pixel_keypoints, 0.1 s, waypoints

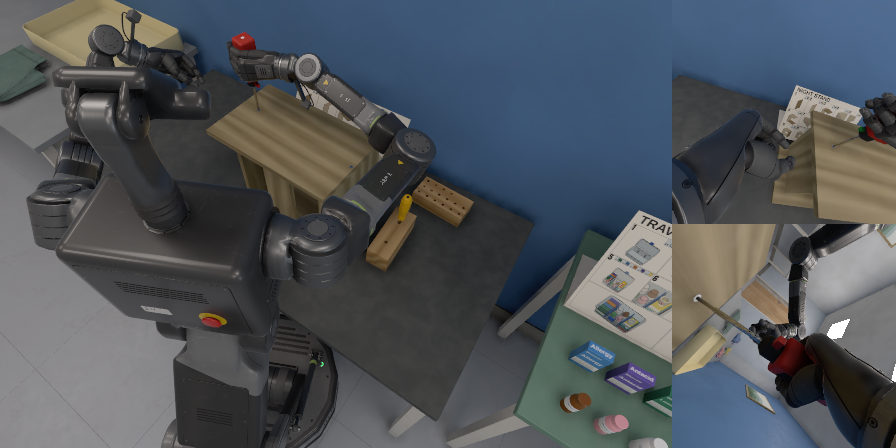R -242 -432 979, -51 -69 51, -86 46 -24, 0, tips 16 40 120, 23 56 124, 5 41 117, -11 47 119, -28 68 109. L -380 -390 1052, 72 64 28, -27 63 -73, 5, tips 15 -33 125, 16 -62 126, 7 -44 74, -9 -40 66, -22 -39 59. Base. Camera 1050, 0 -56 -83

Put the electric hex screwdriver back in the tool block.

R423278492408241494401245494t501532483i497477490m500498499r500497499l500501500 L325238499358291496365284502t500500500i500500499m500500500r500500500l500500500 B500500500
